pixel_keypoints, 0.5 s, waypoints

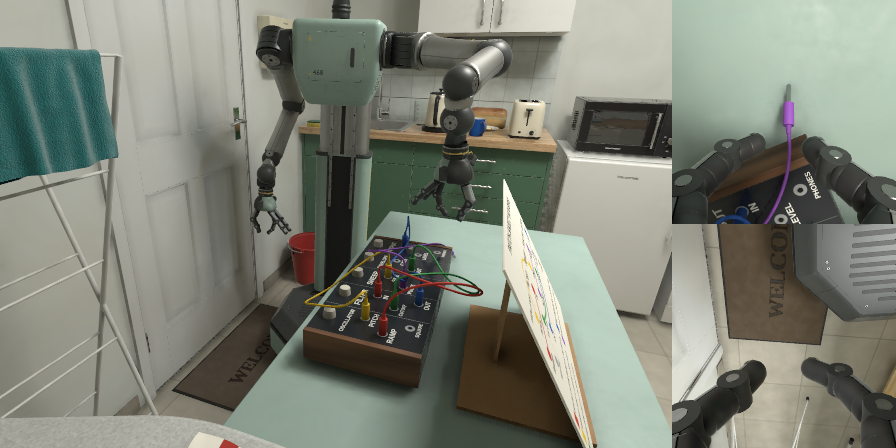R -300 24 1710, -9 96 26, 97 14 -18, 25, tips 0 -22 145, 23 102 129, 0 20 147, -23 102 129. L 293 -28 1036, 7 90 43, 66 28 -70, 26, tips 0 22 145, 23 -102 129, 0 -21 147, -23 -103 129. Base. Camera 1281, 1 -93 -36

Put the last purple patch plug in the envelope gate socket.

R429465500422506501434508500t500500500i500500500m500501500r500500500 L617418503624489504607481509t500500500m500499500r500500500 B500500500
